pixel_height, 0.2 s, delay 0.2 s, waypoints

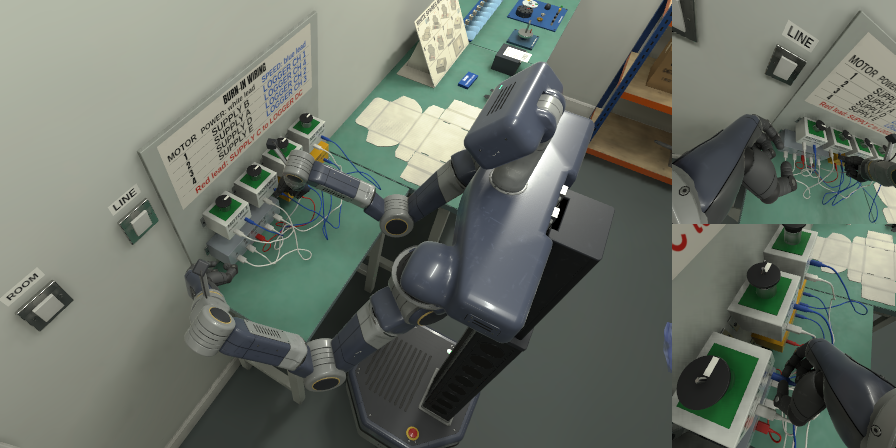R -147 1017 844, -57 82 -7, 49 41 77, 0, tips 18 36 106, 19 56 108, 7 45 63, -10 43 56, -22 42 51. L -231 846 498, 37 48 79, 93 -26 -27, 11, tips 17 -29 106, 17 -65 108, 7 -44 74, -10 -40 66, -22 -39 60. Base. Camera 1216, 2 81 59, 100 -2 0

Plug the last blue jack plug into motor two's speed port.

R275191201500500501501t504522485i505479483m500500500r500500500l501499500 L222263370499500500501t500500500i500500500m500500499r500500500l500500500 B500500500
